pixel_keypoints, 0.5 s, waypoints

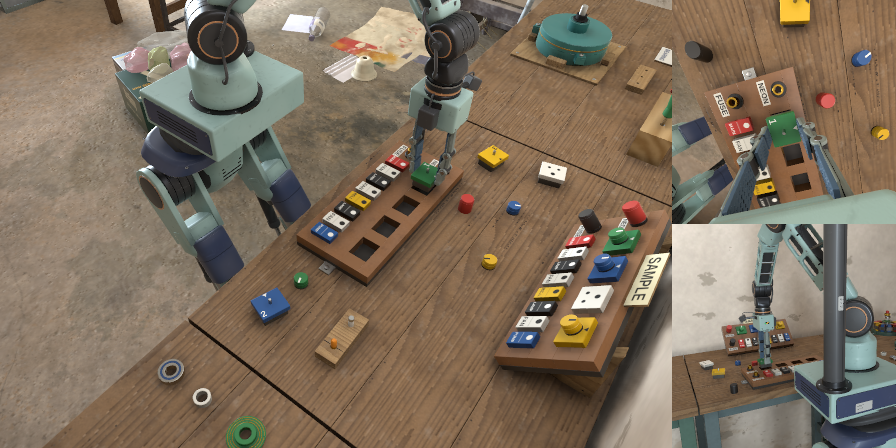R 184 -112 1055, -1 67 74, 80 45 -40, 45. Base. Camera 777, 2 -68 -74

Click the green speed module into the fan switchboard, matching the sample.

R597360521577423517600439522 B500500500
